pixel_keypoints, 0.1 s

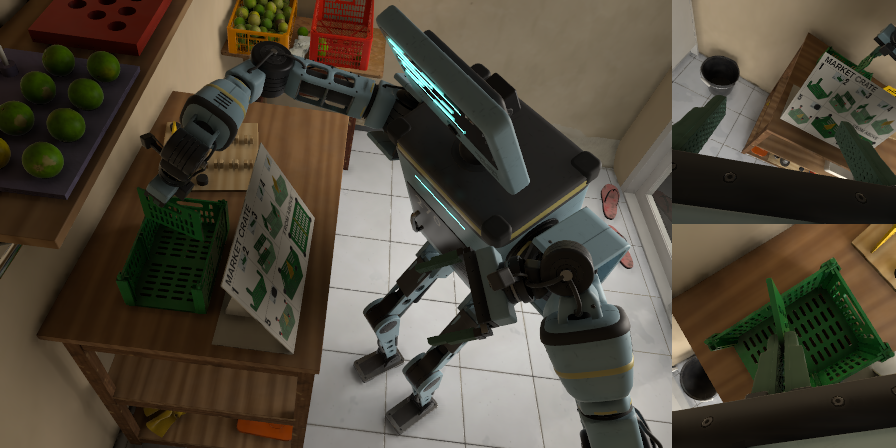R -391 -55 1166, -49 40 78, 40 -68 61, 4. L 150 125 827, -85 30 43, -9 -89 45, 110. Base. Camera 1145, 10 -63 -77

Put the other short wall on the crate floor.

R333453477315497475320489472 L667587500586559500600676500 B500500500
